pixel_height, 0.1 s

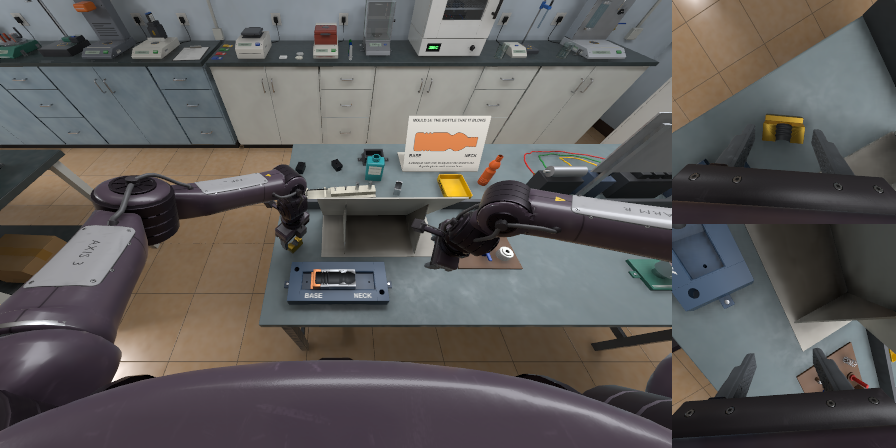R 268 547 307, 4 94 34, 33 -33 88, 69. L -151 663 427, -15 98 11, 58 0 81, 70. Base. Head 0 53. Camera 720, 0 80 59, 100 0 0

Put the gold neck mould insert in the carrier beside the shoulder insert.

R432251172 L293240039501500500500 B500500500 E500500
